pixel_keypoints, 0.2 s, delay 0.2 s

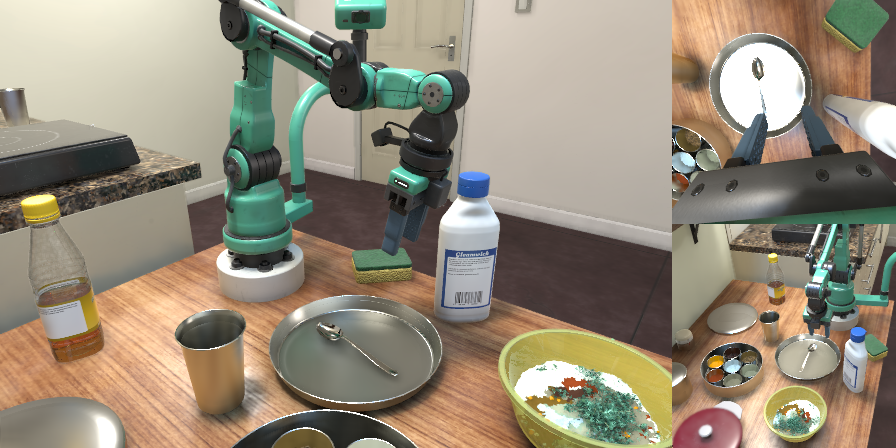R 80 16 569, -16 84 53, 63 -32 71, 37. Camera 396, -2 -92 -39

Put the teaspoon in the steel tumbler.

R581516481534642501561614492
